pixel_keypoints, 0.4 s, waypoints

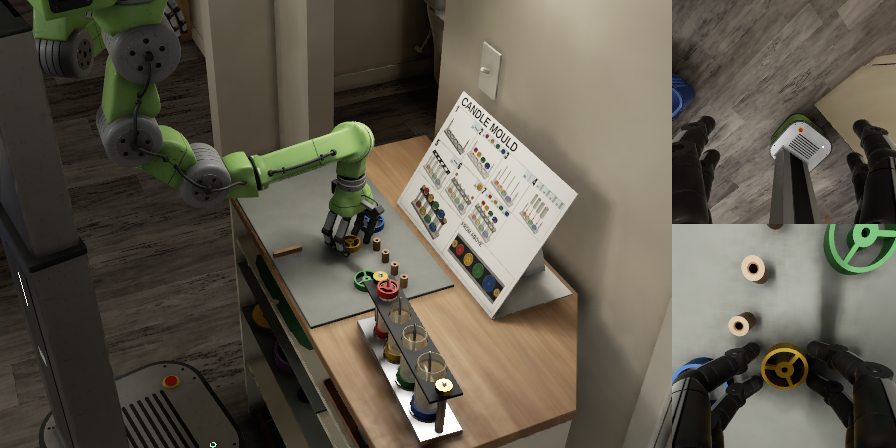R 32 36 1875, 0 79 61, -72 42 -55, 44, tips 19 -30 147, 18 30 147, -18 30 147, -18 -30 146. L -459 -497 2192, -1 79 61, 95 20 -25, 126, tips 18 74 147, 18 -74 147, -18 -74 147, -18 74 147. Base. Camera 1200, 0 -79 -61

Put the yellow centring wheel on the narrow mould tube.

R514456500521516498505531502t500509500i500491500m500491500r500508500 L313142500 B500500500
